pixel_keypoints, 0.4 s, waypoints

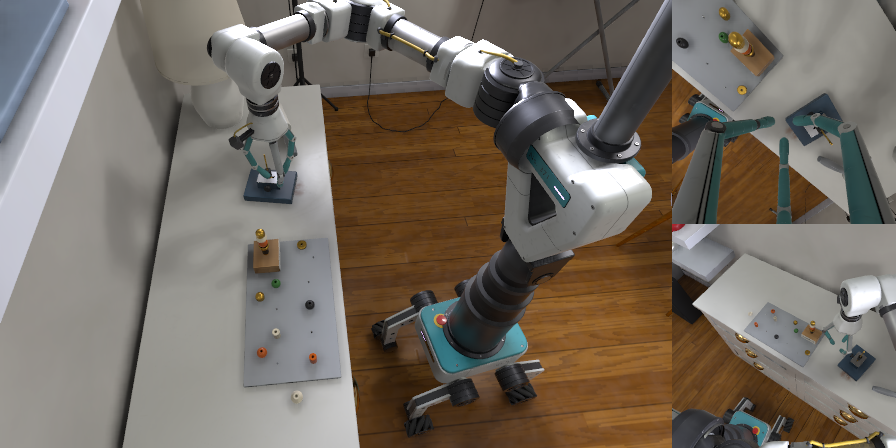R -137 -112 968, 1 55 83, -34 -78 52, 32, tips 0 -23 199, 20 11 199, -19 11 199. Camera 1689, -1 -56 -83

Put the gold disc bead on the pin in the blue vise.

R459472525466529524463505521t500500500i500500500m499500500
